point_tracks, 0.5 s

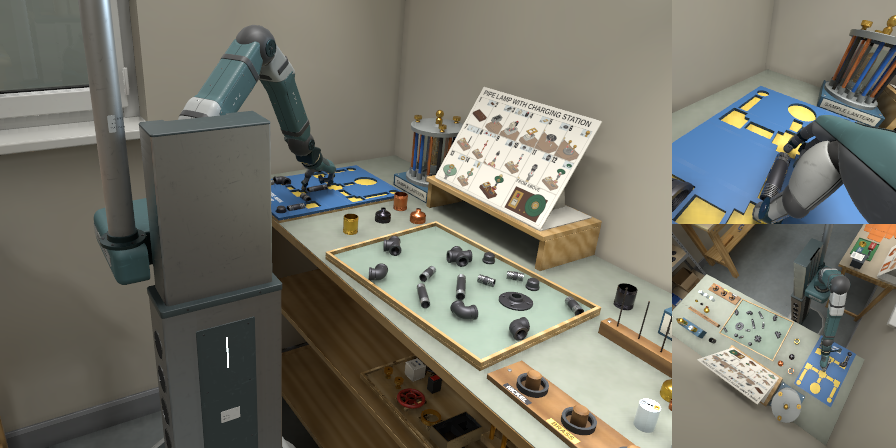R -60 -124 1991, -26 66 71, 88 -15 46, 51, tips 15 2 124, 15 92 125, 6 43 74. Base. Camera 743, 3 -91 -41
0: (325.5, 156.5, 1.907)
1: (306.3, 185.4, 1.975)
2: (326.0, 182.7, 2.008)
3: (0.015, 0.002, 0.124)
4: (0.015, 0.092, 0.125)
5: (0.006, 0.043, 0.074)
base: (0.000, 0.000, 0.000)

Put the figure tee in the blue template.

0: (326.7, 146.0, 1.886)
1: (310.1, 175.5, 1.959)
2: (324.7, 173.5, 1.983)
3: (0.015, 0.014, 0.124)
4: (0.015, 0.077, 0.125)
5: (0.006, 0.044, 0.073)
